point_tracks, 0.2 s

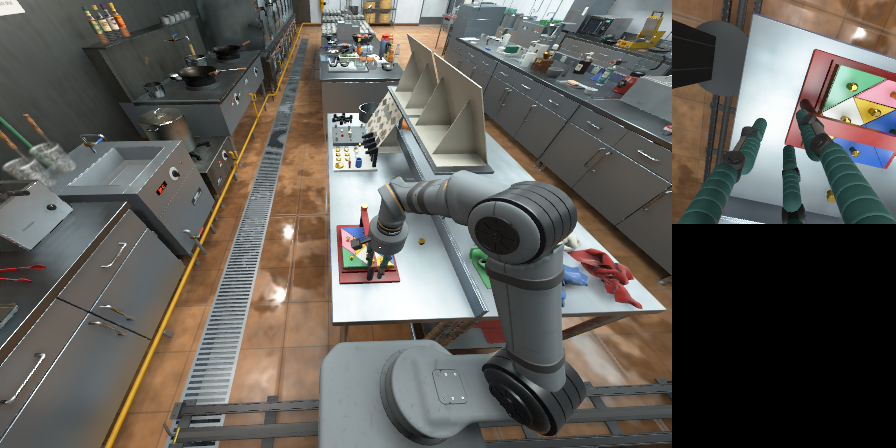R 137 138 721, 0 66 75, -87 -37 33, 44. Base. Camera 1635, 0 -66 -75
0: (383.3, 243.6, 0.631)
1: (386.8, 270.1, 0.711)
2: (368.3, 261.5, 0.732)
base: (0.000, 0.000, 0.000)

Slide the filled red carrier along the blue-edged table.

0: (383.3, 246.3, 0.633)
1: (386.9, 272.4, 0.712)
2: (368.2, 264.3, 0.732)
